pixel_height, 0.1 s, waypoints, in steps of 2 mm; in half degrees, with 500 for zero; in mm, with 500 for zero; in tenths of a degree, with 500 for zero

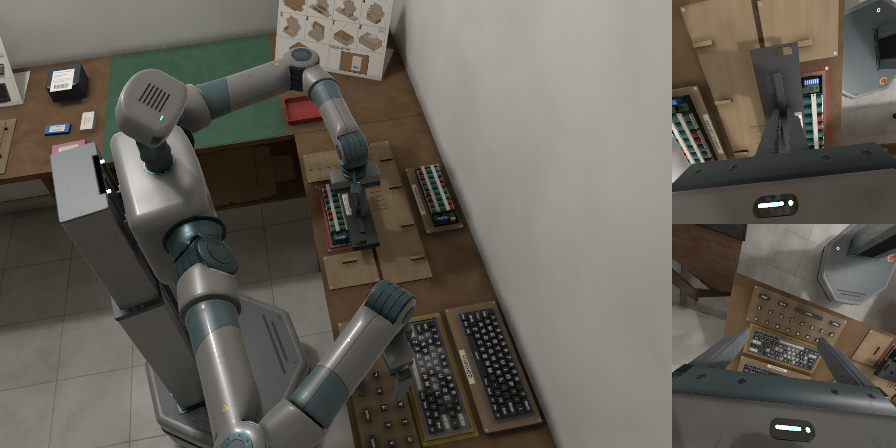R 59 1141 486, 0 100 0, -38 0 93, 128. L 13 1310 1028, 4 100 0, -98 4 -18, 13. Base. Camera 2191, -3 80 60, 100 4 0

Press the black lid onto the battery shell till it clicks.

R384364525500500500500 L339201438499500505487 B500500500
